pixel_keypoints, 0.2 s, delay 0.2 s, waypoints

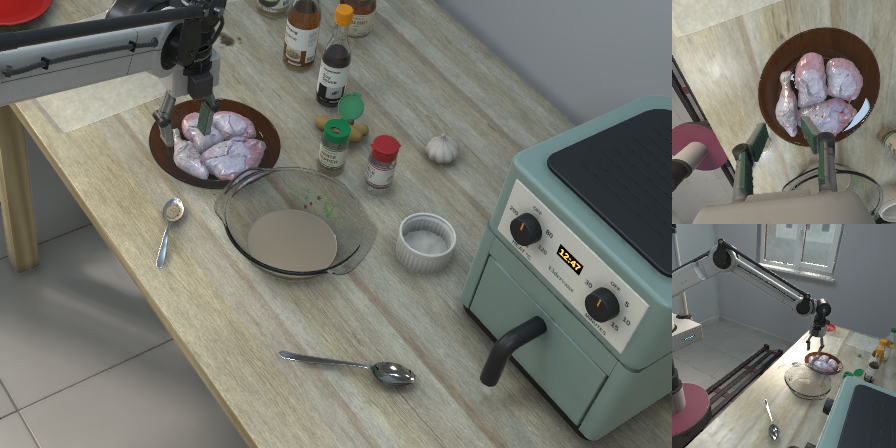R -234 -144 1619, -14 67 73, 84 -32 45, 50. Camera 1205, 14 -67 -73

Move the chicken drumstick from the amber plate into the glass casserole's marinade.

R352305521331399521367382519
